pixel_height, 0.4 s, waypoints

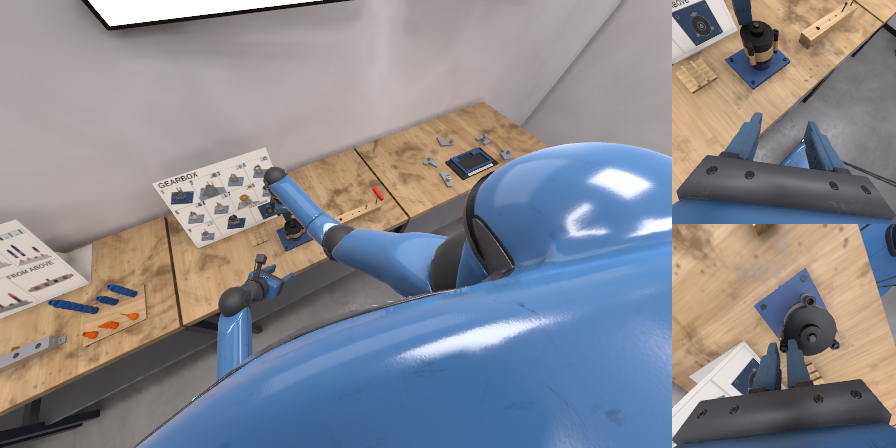R -194 771 494, 0 100 0, 7 0 -100, 14. L -187 745 245, 28 76 58, 91 0 -42, 60. Base. Camera 881, 0 86 51, 100 0 0

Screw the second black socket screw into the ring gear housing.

R287215110500390500500 B500500500
